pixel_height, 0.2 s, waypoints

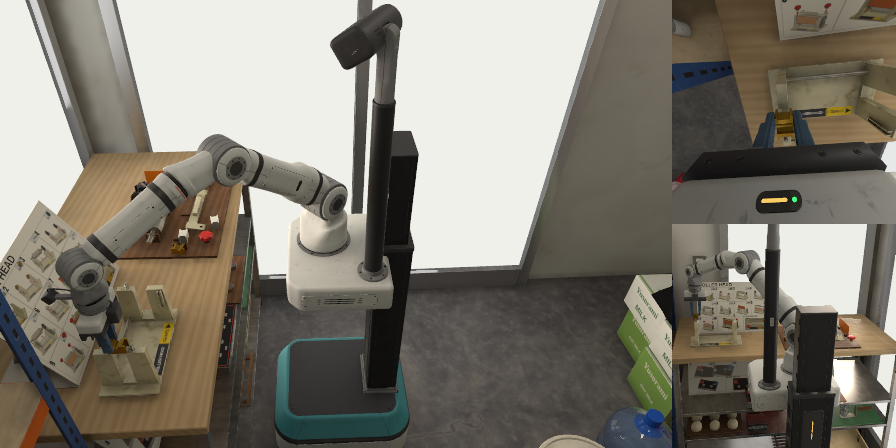R -501 936 751, 0 100 0, -6 0 100, 25. Base. Camera 1099, 0 62 78, 100 -1 0

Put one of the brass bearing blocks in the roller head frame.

R109342159501502499476 B500500500
